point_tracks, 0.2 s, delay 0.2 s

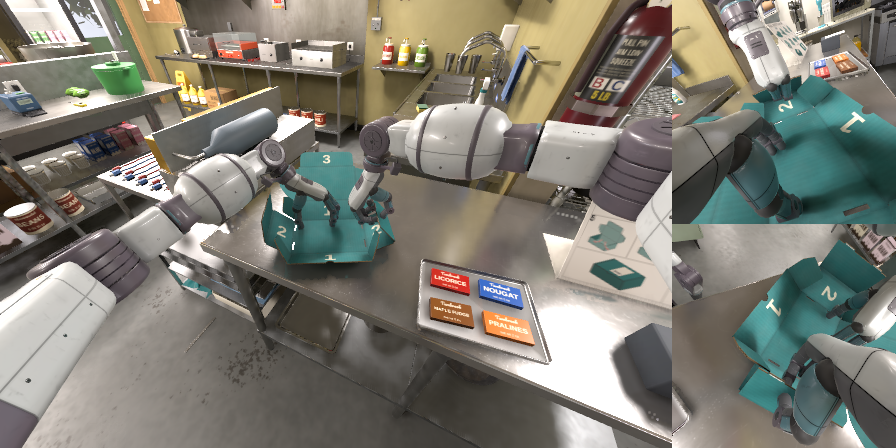R 130 -13 735, 53 62 58, -85 41 34, 0, tips 25 38 133, 29 59 133, 9 55 80. L -64 -5 794, 7 86 51, -99 12 -8, 82, tips 21 -7 153, 29 -109 155, 6 -110 155. Base. Head 0 42. Camera 551, 0 -74 -67
0: (359.0, 191.6, 0.666)
1: (380.7, 217.4, 0.732)
2: (374.8, 220.2, 0.739)
3: (0.025, 0.038, 0.133)
4: (0.029, 0.059, 0.133)
5: (0.009, 0.055, 0.080)
10: (311.2, 187.6, 0.732)
11: (300.0, 223.5, 0.790)
12: (330.8, 219.7, 0.798)
13: (0.021, -0.007, 0.153)
14: (0.029, -0.109, 0.155)
15: (0.006, -0.110, 0.155)
base: (0.000, 0.000, 0.000)
head: (0.001, 0.733)

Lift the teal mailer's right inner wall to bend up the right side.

0: (349.2, 179.3, 0.640)
1: (370.3, 208.5, 0.709)
2: (364.1, 211.2, 0.715)
3: (0.025, 0.044, 0.131)
4: (0.029, 0.056, 0.131)
5: (0.009, 0.056, 0.079)
10: (311.7, 190.8, 0.741)
11: (302.3, 225.8, 0.797)
12: (328.3, 223.0, 0.805)
13: (0.020, -0.011, 0.154)
15: (0.006, -0.108, 0.156)
